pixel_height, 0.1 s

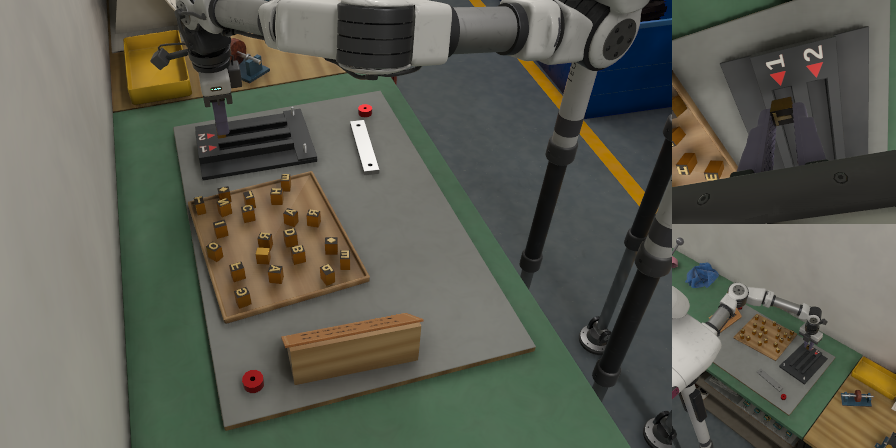R -225 686 1000, -1 100 1, -23 -1 97, 18. Base. Camera 772, -2 68 73, 100 3 0

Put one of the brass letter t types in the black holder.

R223129071500500500482 B500500500
